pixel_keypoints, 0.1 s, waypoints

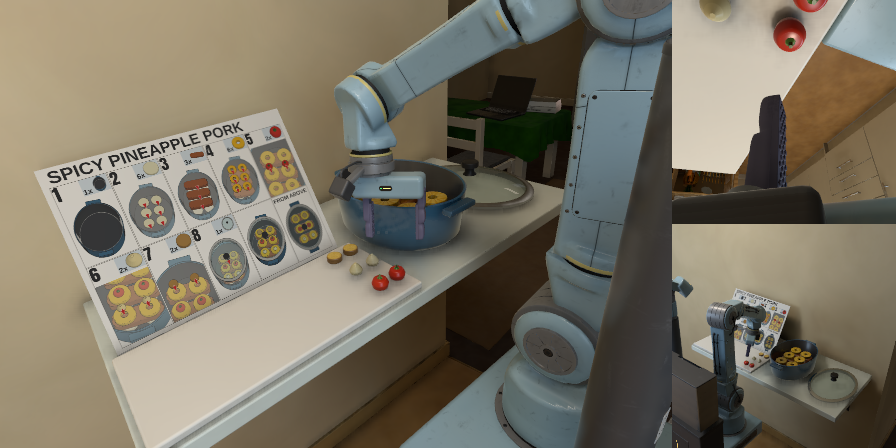R 59 7 656, 7 95 30, 95 3 -31, 65. Camera 432, -11 -88 -46

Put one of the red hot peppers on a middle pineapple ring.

R535397509520510502557512515
